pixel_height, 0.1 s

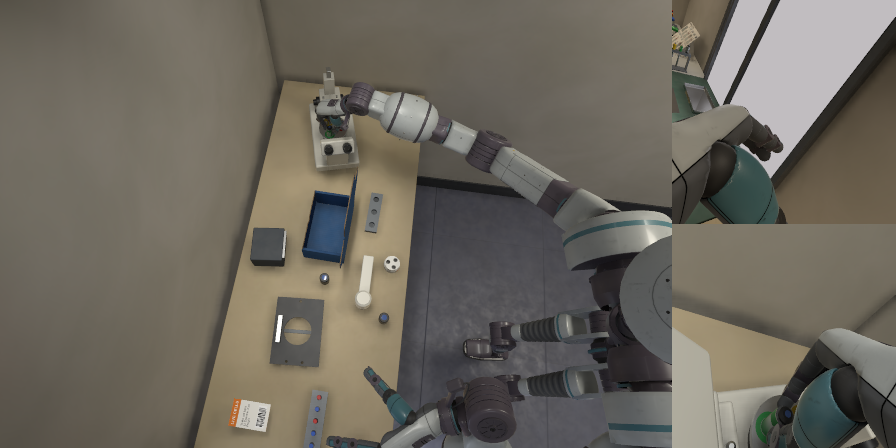R -50 1406 970, 0 100 0, -84 0 55, 10, tips 22 36 153, 24 76 155, 9 56 87. L 19 940 -3, -77 47 44, 49 -1 87, 119, tips 21 14 152, 30 -130 154, 6 -130 154. Base. Camera 1518, -2 92 38, 100 2 0

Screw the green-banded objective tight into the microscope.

R328127113500500500506t501496499i500504500m500500499 L353408578 B500500500
